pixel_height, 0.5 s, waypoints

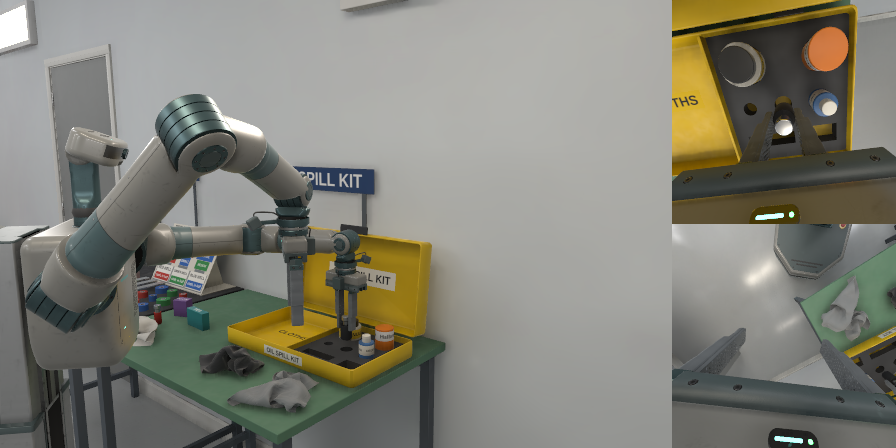R -94 375 1162, 0 100 0, -14 0 99, 128. L 23 582 1643, 0 100 0, 74 0 -67, 35. Base. Camera 697, 0 16 99, 100 1 0

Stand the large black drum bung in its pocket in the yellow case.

R294308322 L345332090500500500495 B500500500
